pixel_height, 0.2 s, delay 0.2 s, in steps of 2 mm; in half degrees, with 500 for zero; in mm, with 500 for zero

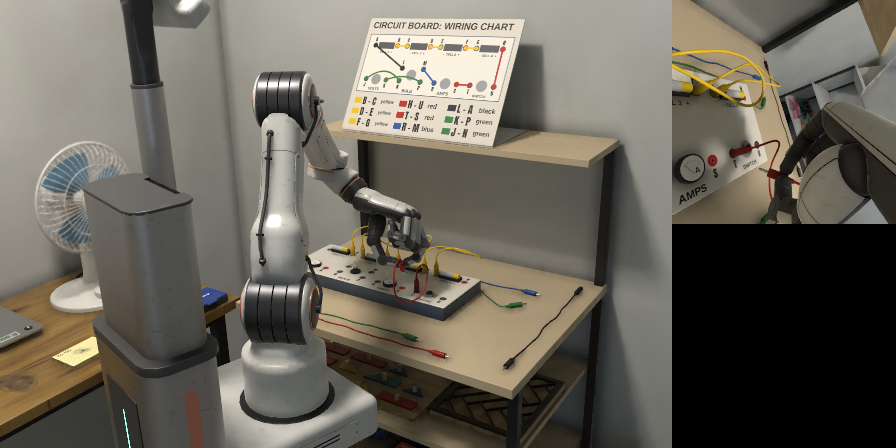R 119 655 1511, 9 89 -45, 99 -13 -5, 0, tips 24 54 155, 26 79 157, 9 64 89, -14 61 80, -31 60 72. Camera 1519, -2 34 94, 100 5 0

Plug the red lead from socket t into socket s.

R401268425481461502501t501508496i502492495m500500500r500500500l501500500
